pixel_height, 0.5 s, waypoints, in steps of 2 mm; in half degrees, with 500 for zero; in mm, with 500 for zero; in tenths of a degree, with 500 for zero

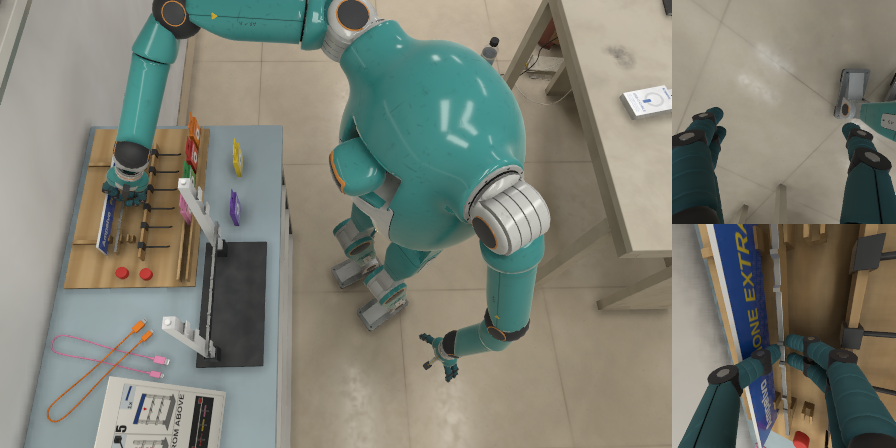R -503 1099 542, -41 91 -1, 91 41 3, 3, tips 0 -10 145, 12 10 146, -12 10 146. L 359 1565 222, 0 100 0, -55 0 84, 126, tips 0 75 145, 12 -74 147, -12 -74 147. Base. Camera 1916, 2 92 40, 100 -3 0

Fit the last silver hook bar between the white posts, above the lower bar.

R121194414501500485497t500509496i500493497m500492497 L436356176 B500500500
